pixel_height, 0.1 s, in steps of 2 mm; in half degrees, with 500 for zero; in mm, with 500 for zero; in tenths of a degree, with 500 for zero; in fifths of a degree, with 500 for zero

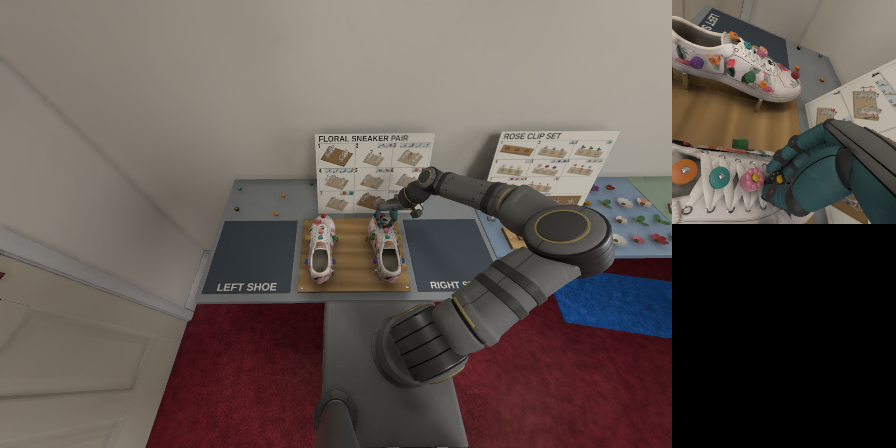R 162 626 418, 0 96 -29, -86 14 49, 8, tips 12 27 104, 21 47 105, 5 49 104. Base. Head 0 56. Camera 1536, 0 83 56, 100 0 0

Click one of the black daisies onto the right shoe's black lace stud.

R383223457500500500492t503520492i497490496m500493497 B500500500
